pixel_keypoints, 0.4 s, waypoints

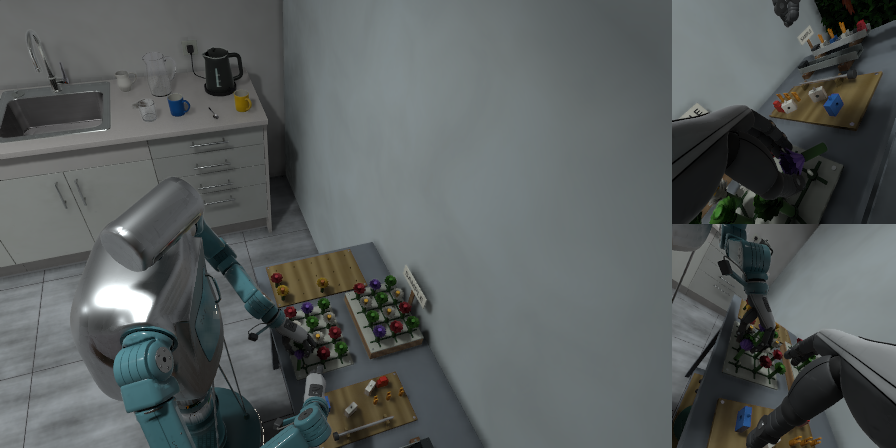R -63 473 1269, -4 51 86, 12 -85 51, 96, tips 15 -12 123, 21 106 124, 4 106 125. L -119 418 1480, 9 80 59, -98 -4 21, 34, tips 15 -22 125, 21 -71 125, 4 -72 126. Base. Camera 1424, 6 -71 -70

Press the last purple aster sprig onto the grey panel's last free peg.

R476738500474784500479719500t500500500i500500500 L455666479458688496469691496t501496499i500501499m500501499 B500500500
